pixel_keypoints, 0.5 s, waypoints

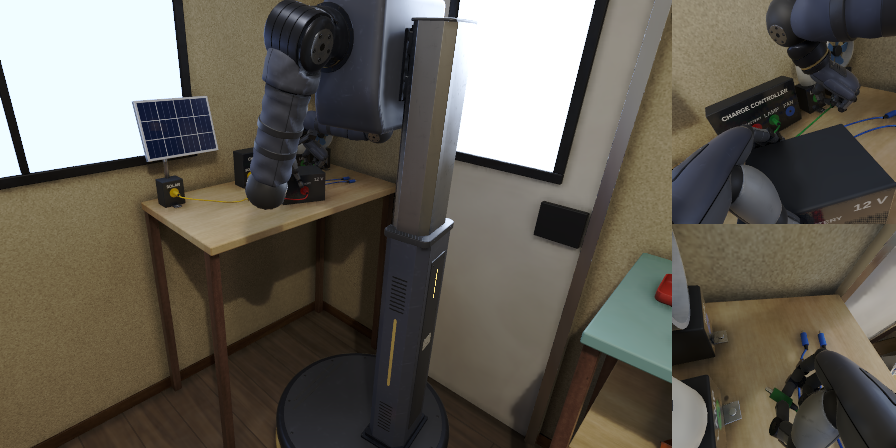R -90 -215 1671, -28 75 60, 96 23 16, 0, tips 20 37 105, 19 57 107, 7 45 62, -10 43 56, -22 42 51. L -146 -159 1444, 23 68 70, 48 54 -69, 96, tips 19 10 124, 25 -107 124, 7 -103 126, -10 -112 118, -30 -104 102. Base. Camera 1319, 3 -92 -40

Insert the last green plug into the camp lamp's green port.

R486377507476416507481418507t503525482i506475479m500500500r500500500l500500500 L440386498458439501445418495t499441497i495531505m497516500r498505502l502502501 B500500500
